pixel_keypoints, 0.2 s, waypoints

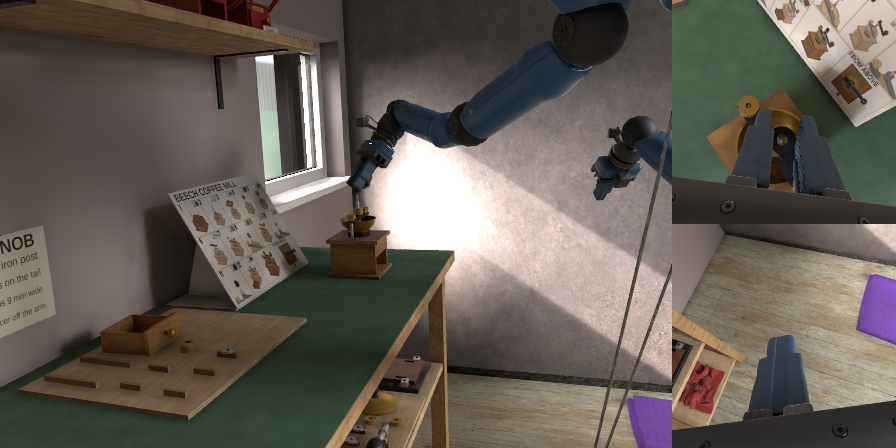R 677 -78 1534, -5 58 81, 99 -9 12, 0. L 51 -106 1556, -53 83 -14, -45 -14 88, 22. Base. Camera 1219, -6 -98 -18

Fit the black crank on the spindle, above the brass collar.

R781407500756454500765453501 L542388500517443495520444507 B500501500
